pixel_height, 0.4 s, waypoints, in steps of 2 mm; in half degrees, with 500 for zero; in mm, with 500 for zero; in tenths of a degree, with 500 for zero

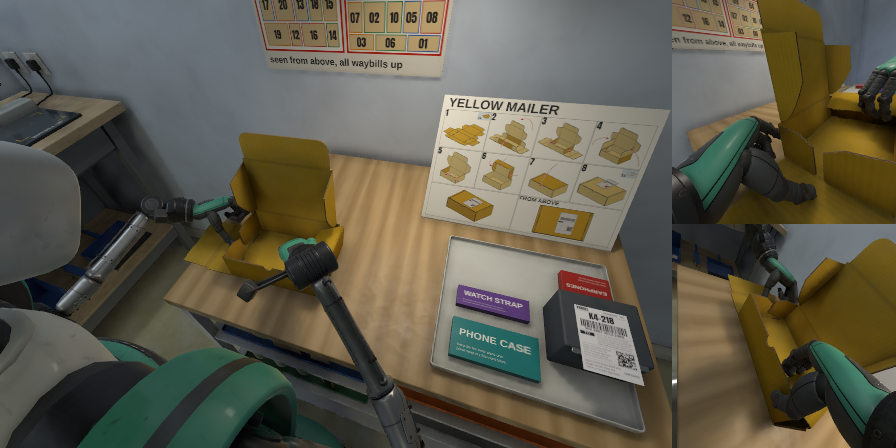R -134 560 367, -3 100 7, -42 -8 91, 28, tips 17 28 123, 21 67 124, 4 76 125, -12 87 121, -27 74 109. L -292 584 544, 62 75 -23, -70 40 -59, 59, tips 31 3 124, 16 -97 126, 6 -44 74, -10 -40 66, -21 -39 59. Base. Camera 1392, -7 73 68, 100 9 0

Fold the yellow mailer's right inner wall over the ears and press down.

R298275415499500501504t499497501i500502501m500499501r500499500l500495500 L249231396504500498502t469502498i499500500m500501500r500500500l500500499 B500500500
